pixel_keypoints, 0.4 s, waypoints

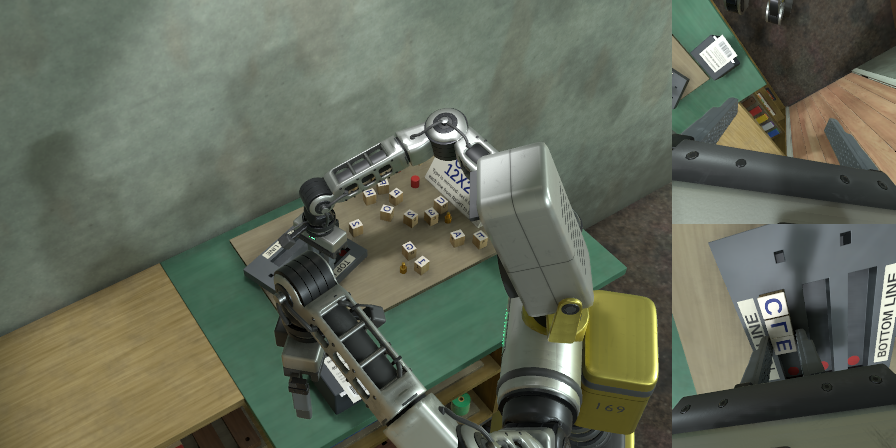R -30 86 1822, 3 68 74, -77 -45 45, 31. L -30 211 1171, 4 67 74, -23 73 -65, 110. Base. Camera 1453, -4 -67 -74

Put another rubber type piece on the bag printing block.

R483499497495563496475545498 B500500500
